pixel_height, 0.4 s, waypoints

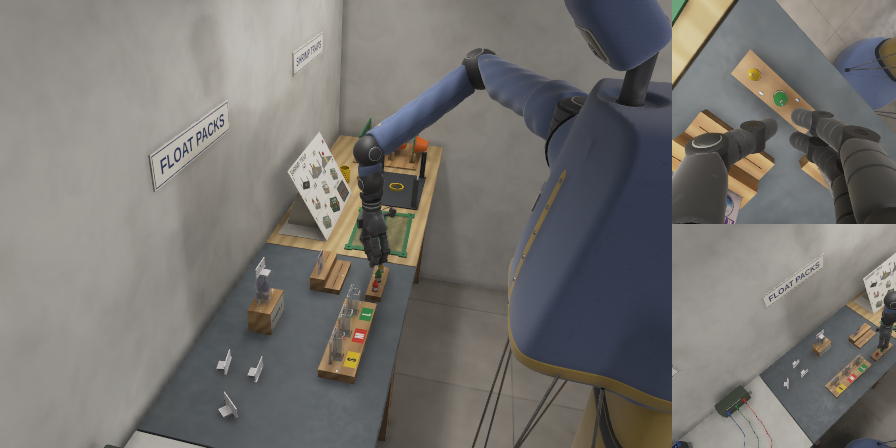R 149 985 1498, 9 99 -5, 42 -8 -91, 14, tips 0 -19 177, 15 17 178, -15 18 178. Base. Camera 1103, 1 50 87, 100 -3 0

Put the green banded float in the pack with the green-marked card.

R375255114495473509500t500500500i500500500m500500500 B500500500
